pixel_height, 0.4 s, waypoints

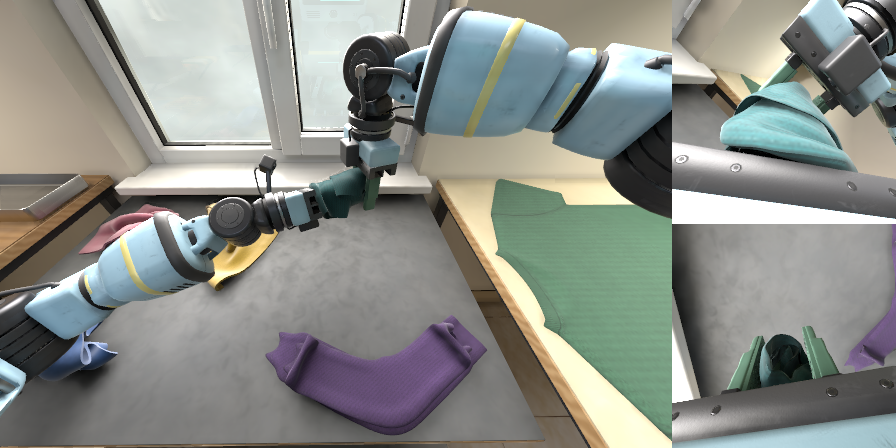R 54 258 357, 0 100 1, 34 1 -94, 41. L 29 238 347, 94 -10 33, 23 -52 -82, 10. Base. Head 0 43. Camera 610, 0 68 73, 100 0 0

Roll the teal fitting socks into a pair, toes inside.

R363195352500499500494 L348189371500499500501 B500500500
